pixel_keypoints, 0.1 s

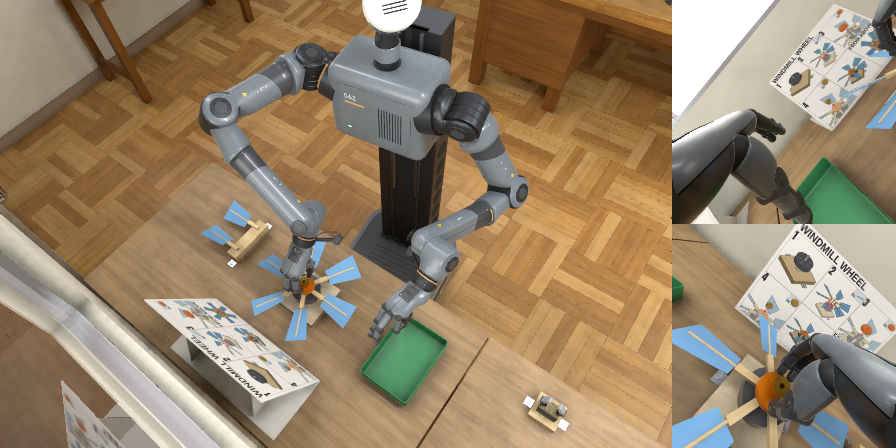R -93 163 1450, 11 54 83, -59 71 -38, 36, tips 17 21 124, 26 72 125, 6 73 125, -13 40 65. L 142 258 1278, -9 81 58, 78 -30 55, 96, tips 17 13 122, 29 -106 123, 6 -107 125, -13 -41 67. Base. Camera 1397, -10 -54 -83

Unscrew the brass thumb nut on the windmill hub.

R459553500476576497457591503t500500500i500500500m500500500r500500502 L563599500t500500500m500500500r500501500 B500500500
